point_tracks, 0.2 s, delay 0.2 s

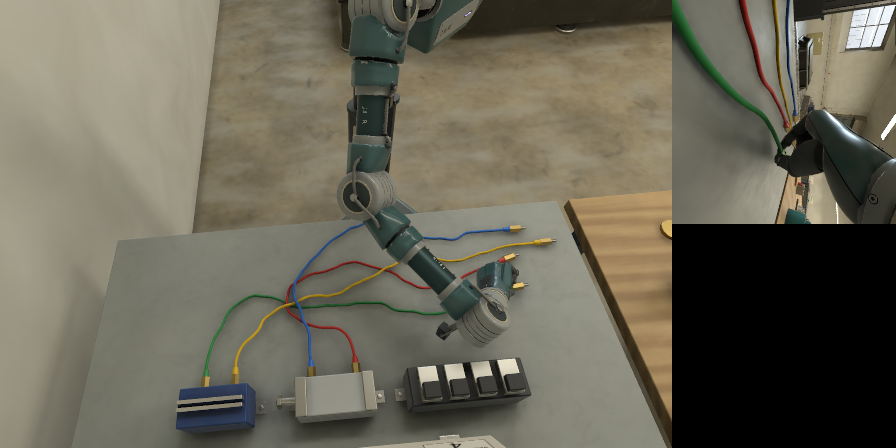R 384 144 938, 74 25 62, -15 -84 51, 0, tips 14 38 125, 15 59 127, 7 45 63, -10 41 57, -22 41 51. Base. Camera 910, -4 -53 -85
0: (478.2, 278.4, 0.863)
1: (508.2, 291.5, 0.933)
2: (505.0, 283.3, 0.943)
3: (0.014, 0.038, 0.125)
4: (0.015, 0.059, 0.127)
5: (0.007, 0.045, 0.063)
6: (-0.010, 0.041, 0.057)
7: (-0.022, 0.041, 0.051)
base: (0.000, 0.000, 0.000)

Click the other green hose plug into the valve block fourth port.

0: (464.4, 264.7, 0.838)
1: (497.3, 288.6, 0.896)
2: (496.5, 280.0, 0.906)
3: (0.017, 0.055, 0.118)
4: (0.018, 0.042, 0.120)
5: (0.007, 0.045, 0.062)
6: (-0.010, 0.043, 0.055)
7: (-0.021, 0.041, 0.051)
